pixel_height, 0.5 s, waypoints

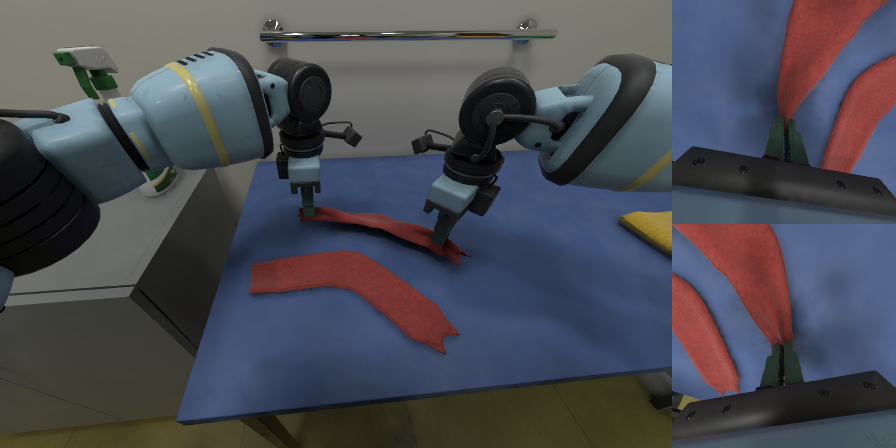R 180 292 293, 0 100 0, 70 0 72, 4. L -53 293 369, -1 100 0, 10 0 -99, 4. Base. Head -5 42. Camera 337, 0 67 74, 100 0 0

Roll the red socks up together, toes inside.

R443233078500499500502 L296204078500498500502 B500500500
